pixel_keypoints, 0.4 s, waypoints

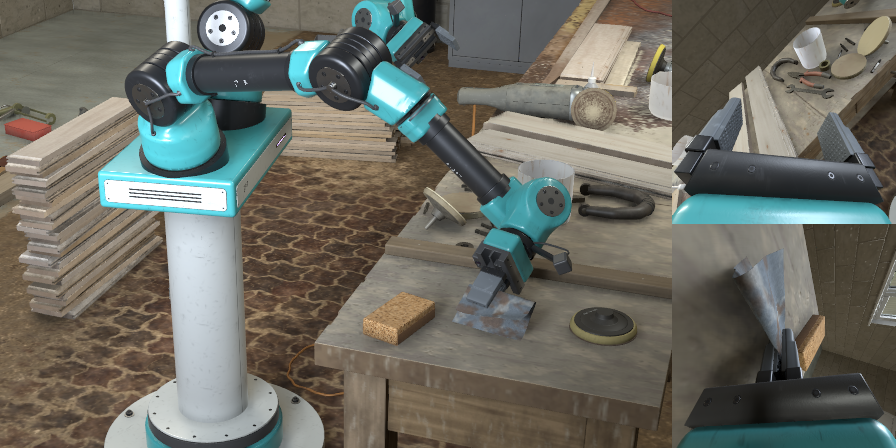R 225 117 1732, -54 77 -34, -37 -58 -72, 2. L 205 -338 2314, 64 55 -54, -68 73 -6, 94. Camera 846, 0 -91 -41

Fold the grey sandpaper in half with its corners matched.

R685528509650621509647612511 L559216500
